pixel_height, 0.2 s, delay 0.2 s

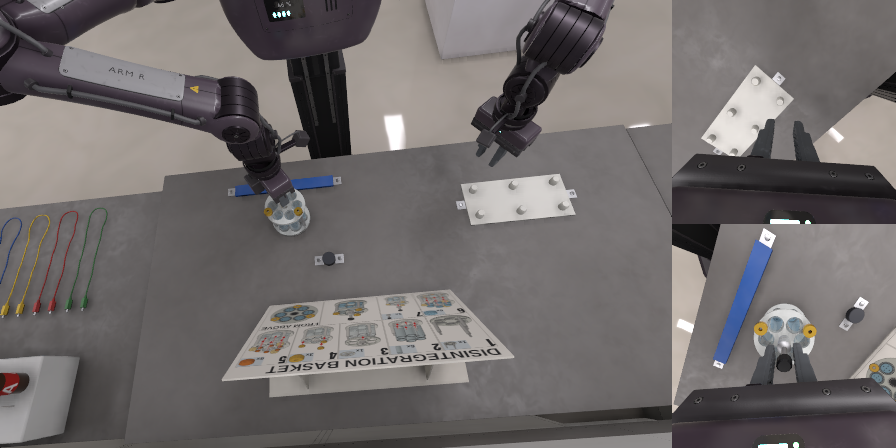R -185 661 358, 0 100 0, 60 0 -80, 23. L 275 634 421, 0 100 0, -65 0 76, 25. Base. Camera 790, -8 92 39, 100 9 0

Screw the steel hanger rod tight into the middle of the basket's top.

R279195130500430500491 L487155156500500500500 B500500500
